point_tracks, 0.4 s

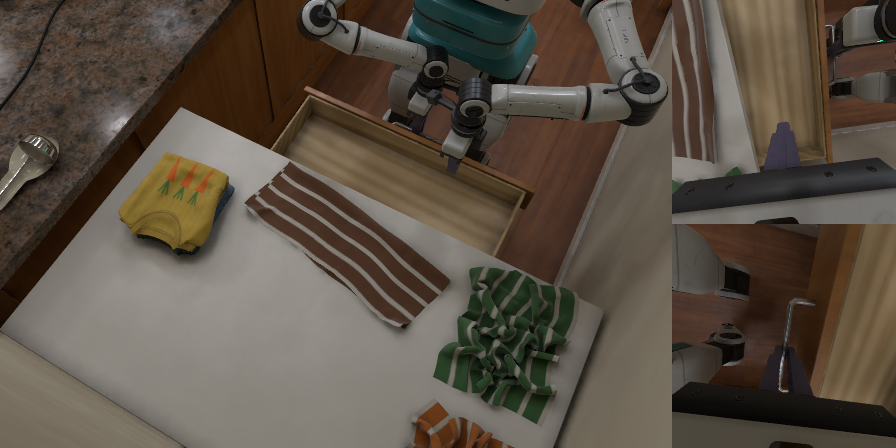R 222 -250 1676, -6 54 84, -48 72 -50, 12. L 270 -132 1409, 1 44 90, 49 -79 38, 0. Base. Camera 2121, 0 -44 -90
0: (423.8, 101.5, 1.575)
1: (418.0, 128.4, 1.684)
2: (413.2, 135.9, 1.668)
10: (461.0, 136.9, 1.301)
11: (453.4, 162.8, 1.413)
12: (449.8, 169.3, 1.406)
base: (0.000, 0.000, 0.000)

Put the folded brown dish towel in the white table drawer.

0: (423.8, 101.5, 1.575)
1: (419.6, 126.6, 1.688)
2: (412.3, 137.9, 1.664)
10: (461.1, 137.0, 1.301)
11: (453.5, 162.8, 1.413)
12: (449.9, 169.3, 1.405)
